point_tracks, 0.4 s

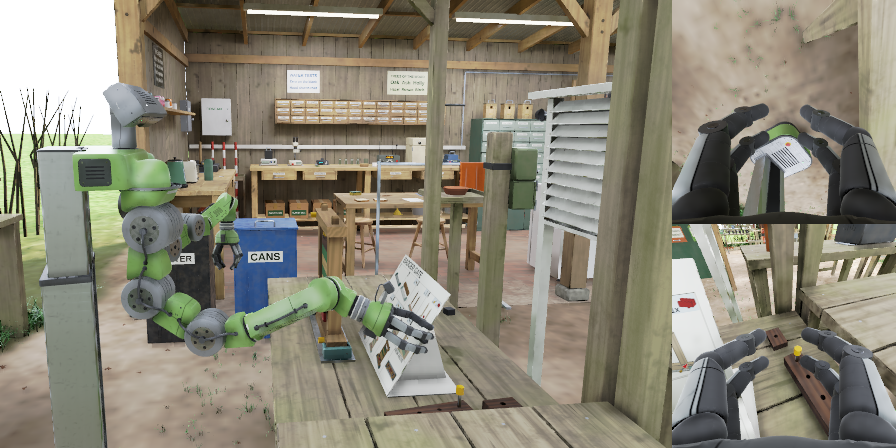R 207 265 1252, 91 39 -11, -19 17 -97, 39, tips 18 -27 147, 18 27 147, -18 27 147, -18 -27 147. L -445 171 2199, 0 99 10, 98 2 -21, 34, tips 18 25 147, 18 -25 147, -18 -25 147, -18 25 146. Base. Camera 1364, 1 -98 -18
0: (376.3, 315.3, 1.265)
1: (424.0, 331.8, 1.281)
2: (423.4, 341.1, 1.224)
3: (0.018, -0.027, 0.147)
4: (0.018, 0.027, 0.147)
5: (-0.018, 0.027, 0.147)
6: (-0.018, -0.027, 0.147)
10: (226.1, 235.6, 2.187)
11: (232.8, 264.9, 2.194)
12: (220.5, 264.3, 2.205)
13: (0.018, 0.025, 0.147)
14: (0.018, -0.025, 0.147)
15: (-0.018, -0.025, 0.147)
16: (-0.018, 0.025, 0.146)
base: (0.000, 0.000, 0.000)

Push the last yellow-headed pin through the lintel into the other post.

0: (407.2, 337.6, 1.235)
1: (457.1, 353.2, 1.244)
2: (456.8, 363.8, 1.188)
4: (0.018, 0.028, 0.147)
10: (226.2, 235.5, 2.187)
11: (232.9, 264.8, 2.194)
12: (220.5, 264.3, 2.205)
13: (0.018, 0.025, 0.146)
14: (0.018, -0.025, 0.146)
